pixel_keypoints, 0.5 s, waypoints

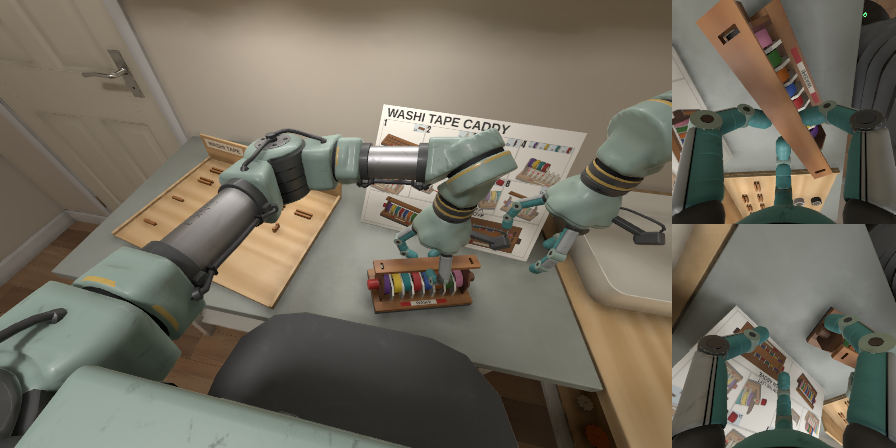R 385 37 494, -6 65 76, -100 2 -9, 80, tips 0 -28 147, 50 29 147, -50 29 147. L 177 79 518, -3 67 74, 10 74 -66, 32, tips 0 28 133, 19 -11 132, -19 -12 132. Base. Head 12 50. Camera 547, 0 -65 -76

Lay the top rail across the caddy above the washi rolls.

R747460500722527501673528500i500500500m500500500 L607498506590570513583547494t500494497i500504499m502504499 B500500500
